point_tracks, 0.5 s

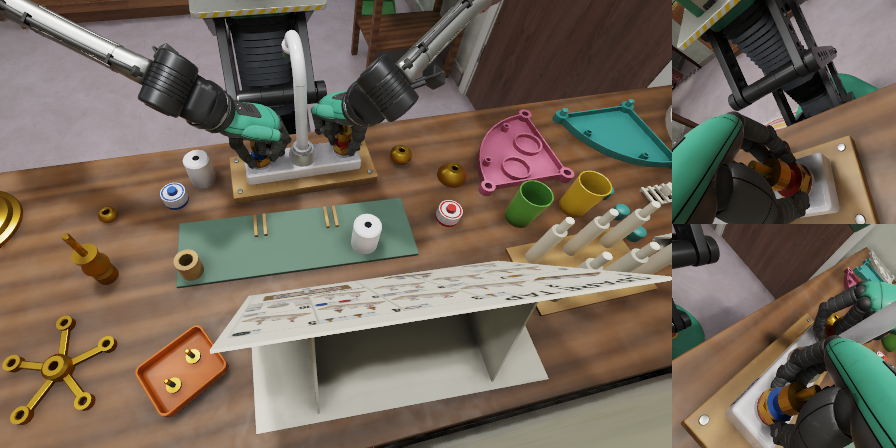R -134 -121 671, -5 54 84, 86 -40 31, 23, tips 8 29 123, 25 67 125, 6 66 124, -10 43 56, -22 42 51. L 13 -147 693, -6 54 84, 50 74 -44, 24, tips 20 -27 124, 23 -68 125, 4 -65 124, -10 -43 56, -22 -41 51. Base. Camera 1335, 5 -54 -84
0: (250.0, 99.4, 0.570)
1: (248.0, 158.8, 0.664)
2: (270.2, 150.5, 0.678)
3: (0.008, 0.029, 0.123)
4: (0.025, 0.067, 0.125)
5: (0.006, 0.066, 0.124)
6: (-0.010, 0.043, 0.056)
7: (-0.022, 0.042, 0.051)
10: (348.0, 86.7, 0.592)
11: (348.3, 150.2, 0.683)
12: (335.9, 134.5, 0.703)
13: (0.020, -0.027, 0.124)
14: (0.023, -0.068, 0.125)
15: (0.004, -0.065, 0.124)
16: (-0.010, -0.043, 0.056)
17: (-0.022, -0.041, 0.051)
base: (0.000, 0.000, 0.000)

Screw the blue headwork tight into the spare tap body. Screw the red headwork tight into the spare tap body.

0: (249.9, 97.7, 0.570)
1: (251.5, 153.9, 0.669)
2: (266.8, 152.0, 0.673)
3: (0.029, 0.059, 0.111)
4: (0.021, 0.051, 0.119)
5: (0.005, 0.054, 0.119)
7: (-0.021, 0.041, 0.052)
10: (347.7, 86.0, 0.594)
11: (343.5, 145.2, 0.690)
12: (341.2, 137.3, 0.700)
13: (0.011, -0.055, 0.114)
14: (0.022, -0.050, 0.120)
15: (0.006, -0.053, 0.120)
16: (-0.010, -0.043, 0.055)
17: (-0.021, -0.040, 0.051)
